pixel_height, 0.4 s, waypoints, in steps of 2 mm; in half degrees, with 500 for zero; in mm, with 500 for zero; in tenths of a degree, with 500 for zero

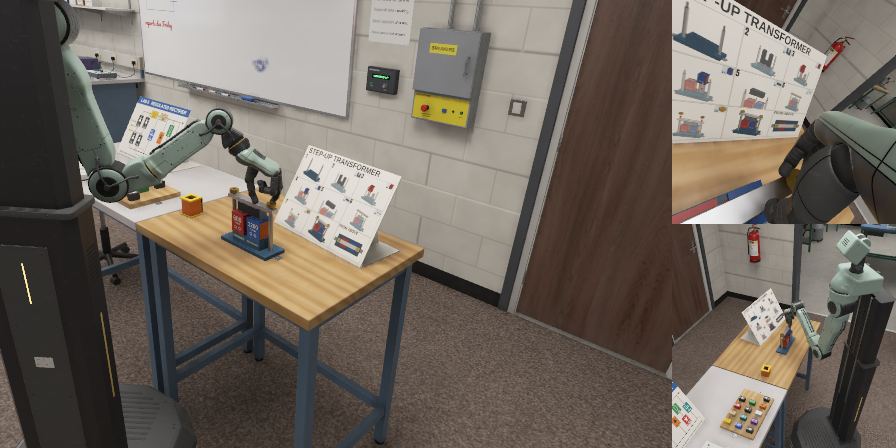R -178 513 1321, 0 100 0, 100 0 -1, 19, tips 19 28 149, 20 79 149, 8 53 89, -14 48 79. Base. Camera 1569, 3 40 92, 100 -7 0

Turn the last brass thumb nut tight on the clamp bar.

R270201528500500500503t500500500i499506500m500500500r500500500 B500500500
